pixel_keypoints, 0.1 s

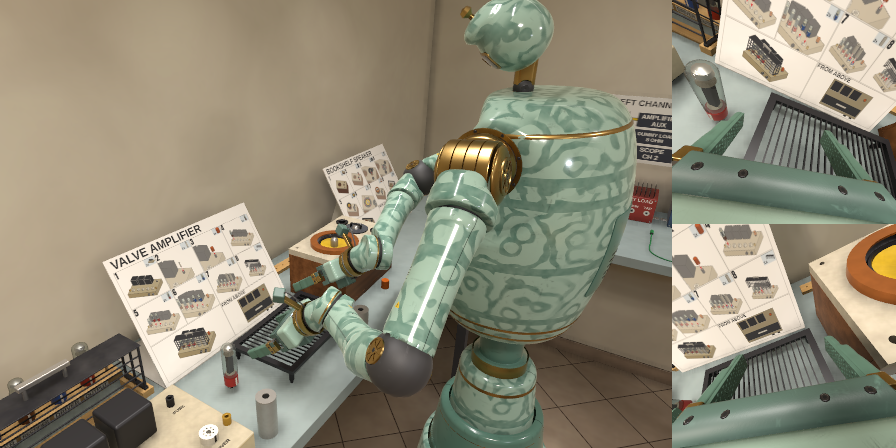R -56 141 1208, -70 37 61, 59 -17 79, 108. L -151 249 1071, -69 39 61, 42 -47 78, 106. Base. Camera 735, 0 -92 -40

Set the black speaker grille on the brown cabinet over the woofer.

R511579515461611514492590513 L467644500446638500417693500 B500500500
